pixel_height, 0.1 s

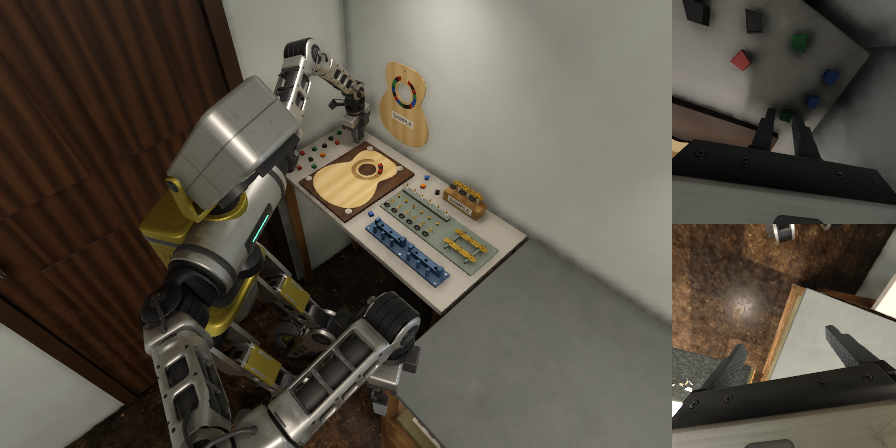R 38 728 265, 0 100 0, 31 0 95, 110. L 11 943 1219, 6 100 8, 59 -10 80, 25. Base. Camera 950, -6 76 65, 100 8 0

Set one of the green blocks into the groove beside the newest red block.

R388374221 L358136006500500500475 B500500500
